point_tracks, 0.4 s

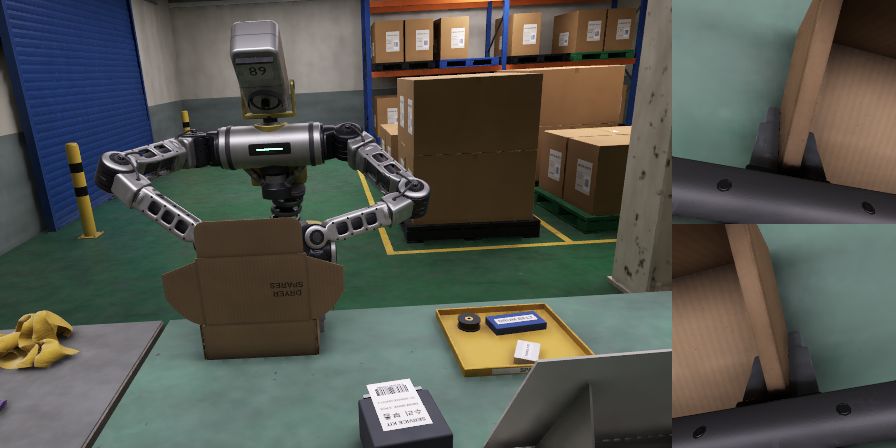R -282 250 1127, 5 100 2, -100 5 1, 9. L -43 238 1122, 6 100 1, -100 6 1, 10. Base. Camera 587, -5 -95 -30
0: (211.0, 279.0, 1.125)
1: (220.1, 330.1, 1.127)
2: (207.6, 330.7, 1.127)
10: (313.7, 274.0, 1.121)
11: (310.1, 325.9, 1.122)
12: (322.9, 325.2, 1.122)
base: (0.000, 0.000, 0.000)

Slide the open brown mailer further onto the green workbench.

0: (212.1, 285.7, 1.132)
1: (220.7, 336.7, 1.132)
2: (208.7, 337.3, 1.132)
10: (314.0, 281.5, 1.131)
11: (310.7, 333.2, 1.131)
12: (322.8, 332.5, 1.130)
